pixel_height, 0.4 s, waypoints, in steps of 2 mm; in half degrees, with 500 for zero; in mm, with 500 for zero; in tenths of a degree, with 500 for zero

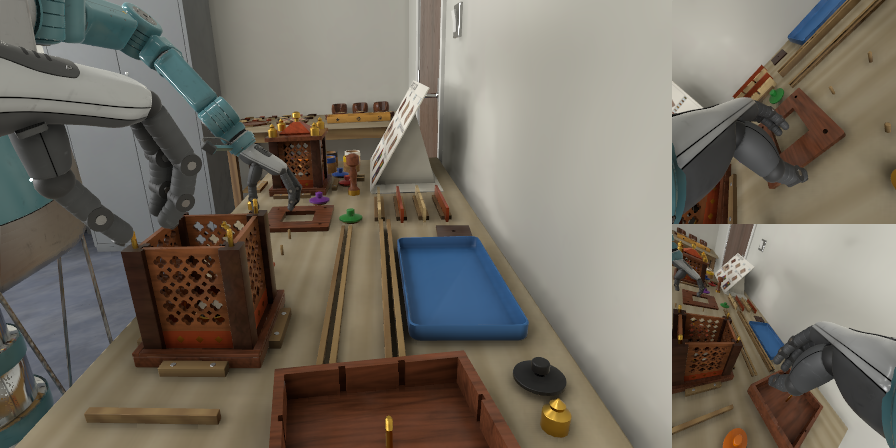R -146 95 299, 6 93 35, 79 -26 56, 16, tips 15 31 125, 24 63 125, 6 63 126. L -158 293 957, -1 100 -1, -100 -1 7, 66, tips 15 -6 125, 24 -87 125, 7 -87 126. Base. Camera 1153, -2 34 94, 100 5 0

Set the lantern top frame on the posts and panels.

R139215529500500500501t500500500i500500500m500500500 L274212419501499499487t500493500i500506500m499507500 B500500500
